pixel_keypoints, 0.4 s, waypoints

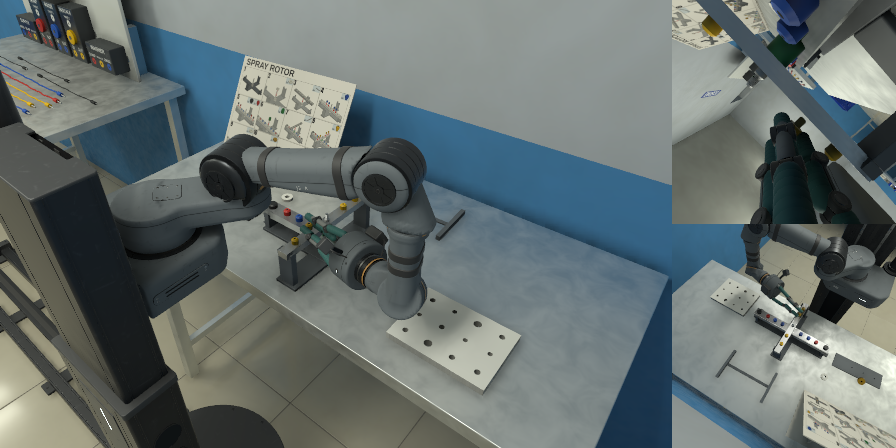R -54 1 1067, -57 -41 71, 7 84 54, 18. Base. Camera 777, -1 -79 -61

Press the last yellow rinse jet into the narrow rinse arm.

R506540504473495506475511501 B500500500
